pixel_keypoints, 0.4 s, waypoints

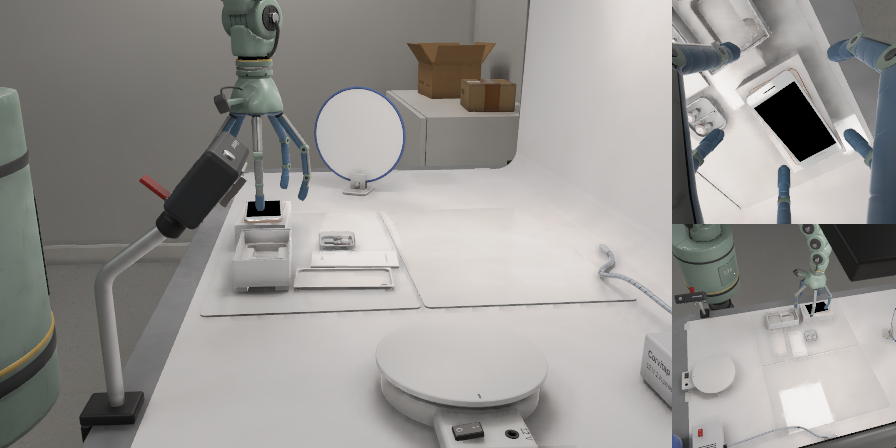R -132 -55 1117, 1 96 29, -12 -29 95, 136, tips 0 -74 191, 70 -23 192, 43 60 192, -43 60 192, -70 -23 192. Camera 368, -1 -96 -29

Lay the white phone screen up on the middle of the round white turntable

R423370501427491504427457499t500503500i499500500m500499500r500499500l501500500
